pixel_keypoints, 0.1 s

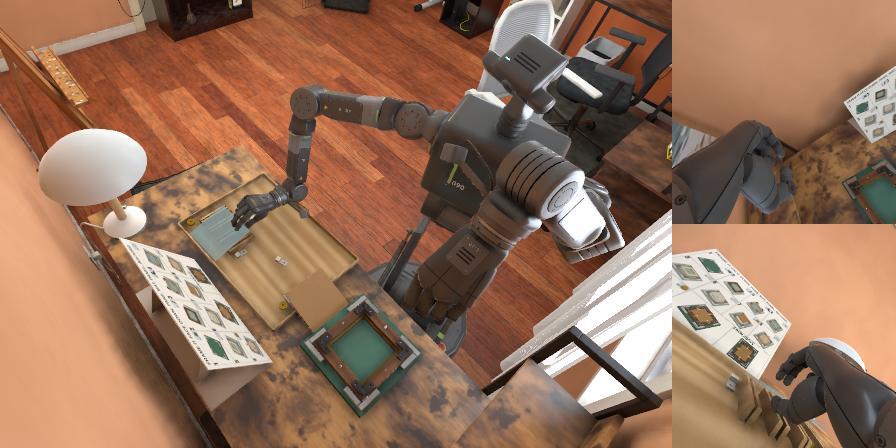R -308 8 1311, -72 68 15, -35 -17 -92, 22, tips 15 28 124, 24 65 125, 6 66 126, -10 40 66, -21 39 60. L 130 106 587, -8 59 80, 75 -50 44, 6, tips 17 -32 106, 18 -62 108, 6 -43 74, -10 -41 66, -22 -39 59. Base. Camera 1145, 8 -59 -81

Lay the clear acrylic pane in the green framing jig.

R428464498407505499397500492t500500500i500500500m500500500r500500500l500500500 L614542500593601498583613502t500500501i500500500m500500500r500500500l500500500 B500500500
